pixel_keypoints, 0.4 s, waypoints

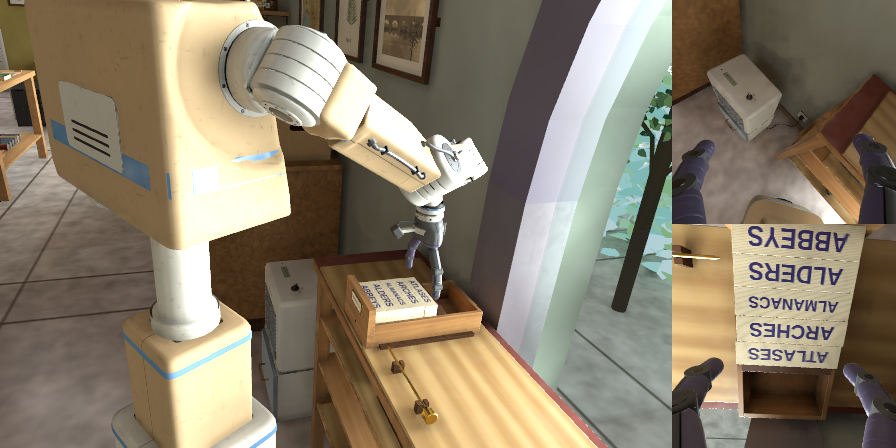R 194 118 1089, -3 91 42, -30 -41 86, 115, tips 0 -66 147, 0 65 148. L -219 -93 1354, 40 54 74, 88 -2 -47, 126, tips 0 74 146, 0 -74 147. Base. Camera 667, 5 -92 -40

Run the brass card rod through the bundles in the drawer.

R600530424607623455574579423t500511499i500483499 L398409500443447500401451500t500500500i500500500 B500500500
